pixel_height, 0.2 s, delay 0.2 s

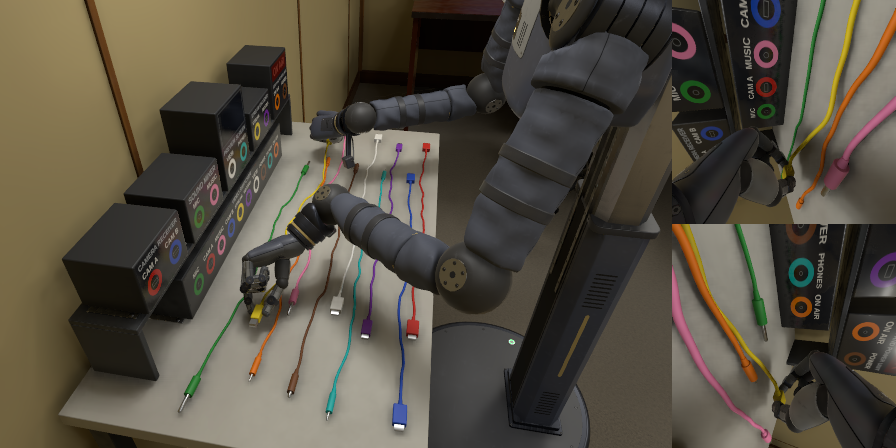R -22 635 1192, 14 66 74, -98 -1 19, 3, tips 15 33 124, 16 59 125, 6 44 70, -10 40 62, -21 39 55. L -136 635 578, -14 66 -74, 98 0 -19, 2, tips 15 -35 124, 16 -60 125, 7 -44 68, -10 -40 60, -21 -40 54. Base. Camera 673, 0 61 79, 100 0 0

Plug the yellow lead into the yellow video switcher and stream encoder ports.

R328138040500500500497t501508498i501492498m500500496r500501496l500501497 L258305040500500500498t501491497i501509497m500499496r500499497l500499497 B500500500
